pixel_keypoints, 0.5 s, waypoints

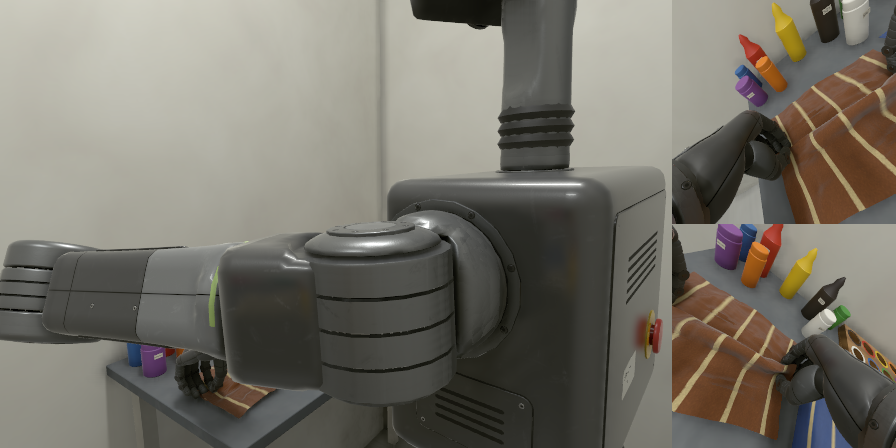R -108 294 951, -3 99 12, -78 -9 62, 4, tips 17 43 120, 20 60 123, 4 64 123, -13 65 122, -28 67 109. L -238 322 796, 5 98 21, 78 9 -62, 0, tips 17 -49 117, 21 -60 123, 4 -64 123, -13 -65 121, -28 -67 109. Base. Camera 448, -3 -99 -16

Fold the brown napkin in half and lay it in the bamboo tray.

R451612504454688506449685501t501519491i499486495m500491499r500495500l500494500 L368659504379747504373741504t502486495i500513497m500508499r500506500l500507500 B500500500
